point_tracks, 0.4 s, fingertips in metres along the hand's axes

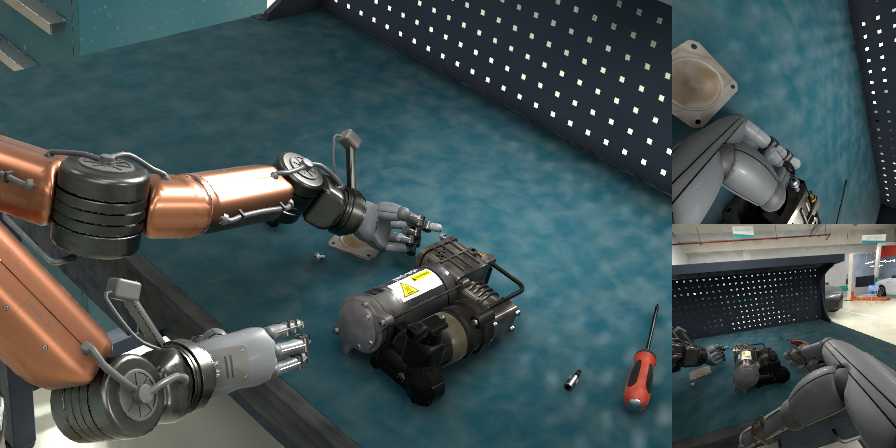R -87 111 1102, -3 -4 100, 99 -11 2, 81, tips 13 -10 103, 18 89 104, 3 90 105, -11 90 102. L 132 7 1498, 99 13 -9, -4 -38 -92, 0, tips 18 -37 67, 15 -39 104, 5 -37 63, -9 -34 56. Camera 874, 9 -84 -54
0: (239.3, 354.8, 0.982)
1: (195.6, 342.0, 1.101)
2: (297.3, 330.1, 1.103)
3 thumb: (0.013, -0.010, 0.103)
4 index: (0.018, 0.089, 0.104)
5 middle: (0.003, 0.090, 0.105)
6 ring: (-0.011, 0.090, 0.102)
10: (344.8, 217.1, 1.510)
11: (433.8, 225.4, 1.489)
12: (433.2, 231.1, 1.508)
13 thumb: (0.018, -0.037, 0.067)
14 index: (0.015, -0.039, 0.104)
15 middle: (0.005, -0.037, 0.063)
16 ring: (-0.009, -0.034, 0.056)

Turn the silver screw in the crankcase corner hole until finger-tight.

0: (239.2, 355.0, 0.982)
1: (195.5, 342.1, 1.101)
2: (297.2, 330.3, 1.103)
10: (349.8, 203.9, 1.520)
11: (434.4, 227.0, 1.489)
12: (435.0, 229.7, 1.508)
13 thumb: (0.018, -0.038, 0.067)
14 index: (0.014, -0.041, 0.104)
